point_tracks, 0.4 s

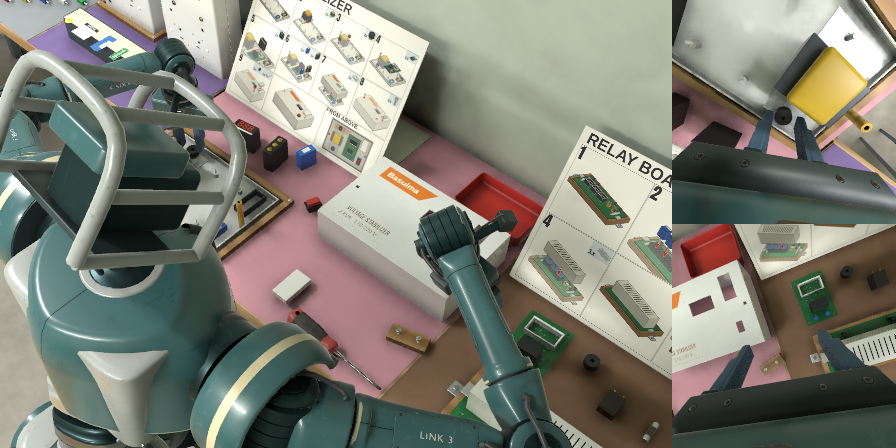R 207 94 1294, 30 40 87, 65 58 -49, 91. L -289 -161 1681, 1 65 76, -96 -22 20, 30. Base. Camera 1214, 0 -65 -76
0: (456.5, 256.3, 1.190)
1: (444.1, 262.8, 1.321)
2: (496.8, 307.2, 1.268)
10: (180.8, 96.1, 1.589)
11: (178.3, 139.5, 1.686)
12: (201.5, 144.5, 1.676)
base: (0.000, 0.000, 0.000)

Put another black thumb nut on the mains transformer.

0: (491.8, 253.9, 1.199)
1: (496.4, 278.6, 1.312)
2: (510.9, 310.9, 1.274)
10: (178.0, 73.8, 1.546)
11: (175.3, 120.5, 1.641)
12: (199.7, 124.6, 1.632)
